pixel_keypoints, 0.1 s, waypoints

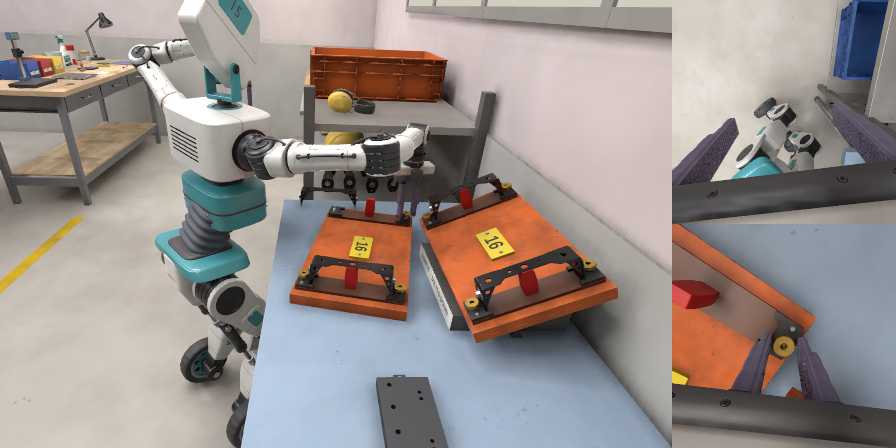R 229 -38 1316, -4 88 47, 97 -8 23, 34. L -406 -424 1574, -4 88 47, 98 -7 21, 128. Base. Camera 1497, 4 -88 -47

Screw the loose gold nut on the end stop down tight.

R574430500567485490571477508 L393288500415336500376336500 B500500500
